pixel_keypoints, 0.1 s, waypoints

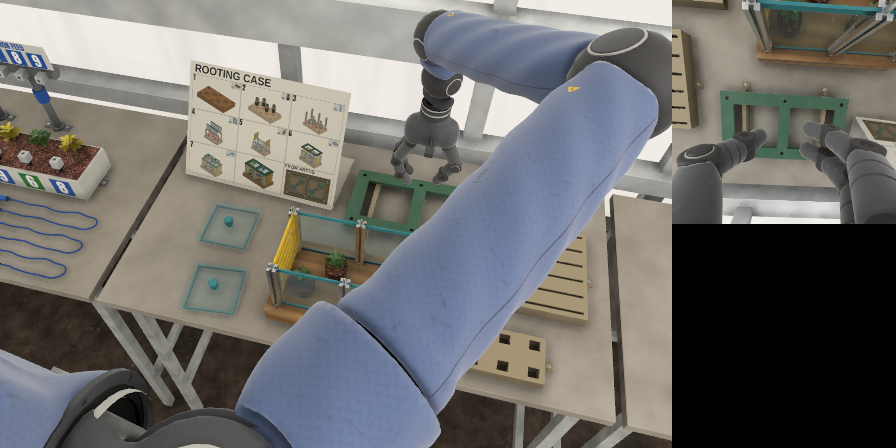R 194 -110 1241, -1 62 78, -97 -20 14, 44, tips 0 -34 176, 15 33 178, -15 32 178. Base. Camera 1111, -1 -61 -79

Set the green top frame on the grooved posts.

R591385567593442563569435561t500501500i500500500m500499500 B500500500
